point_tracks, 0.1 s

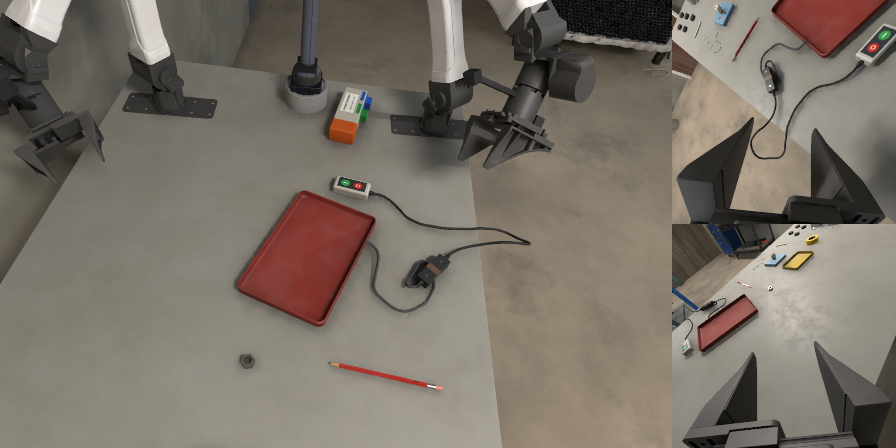R -413 -91 782, 57 82 -1, -78 53 -32, 75. L 247 -117 870, -39 91 16, -32 -29 90, 75. Camera 717, 9 -63 -77
0: (34.0, 104.2, 0.783)
1: (103.9, 151.4, 0.797)
2: (47.2, 181.1, 0.766)
10: (504.1, 92.8, 0.851)
11: (459.6, 152.6, 0.913)
12: (490.5, 161.9, 0.828)

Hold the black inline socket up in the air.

0: (34.4, 115.8, 0.758)
1: (109.4, 163.3, 0.781)
2: (51.2, 193.4, 0.736)
10: (506.3, 100.5, 0.839)
11: (463.5, 160.4, 0.909)
12: (484.7, 169.1, 0.819)
